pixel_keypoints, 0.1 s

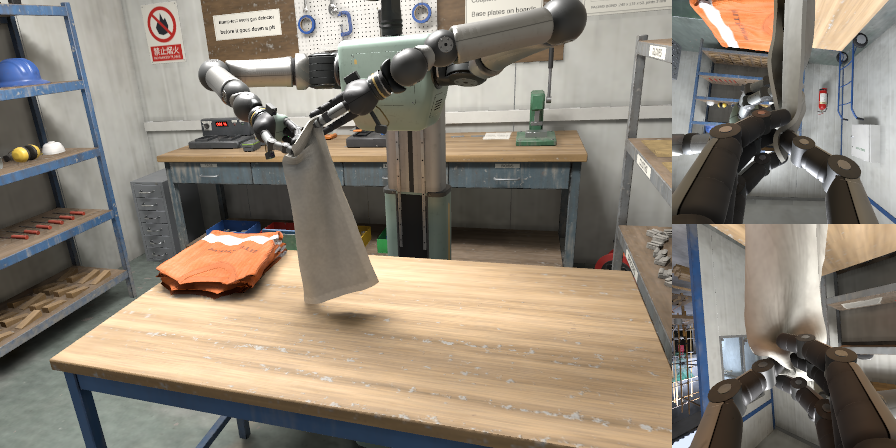R -99 -178 1225, 57 56 -60, 81 -26 53, 2, tips 0 -7 145, 23 2 144, 0 13 148, -23 -5 144. L -36 -232 1181, -81 41 42, -29 34 -89, 0, tips 0 4 142, 23 -3 144, 0 -13 147, -23 -1 144. Base. Camera 1449, -8 -94 -33

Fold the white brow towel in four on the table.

R433353500455387502460385499t500515492i500498499m500486496r500498499 L527307500t500490495i500501500m500513495r500500500 B500500500
